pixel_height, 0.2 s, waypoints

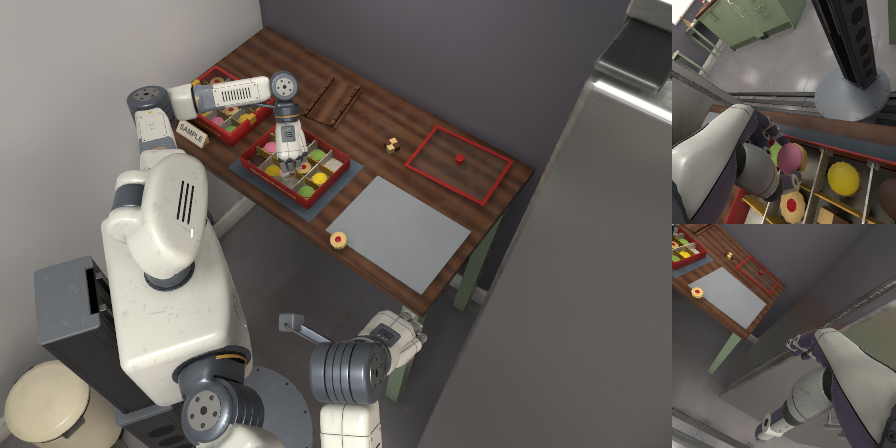R 53 837 313, 0 100 0, 58 0 81, 96, tips 15 -12 123, 21 106 124, 4 106 125, -13 107 122, -28 104 102. L -145 1165 945, 1 100 0, -11 0 99, 23, tips 15 -20 124, 15 -73 125, 6 -44 66, -10 -41 60, -22 -41 54. Base. Camera 1238, -1 83 55, 100 1 0

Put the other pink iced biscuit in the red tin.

R378354401 L287168074500500501485t500495499i501505499m500500500r500500500l500500500 B500500500
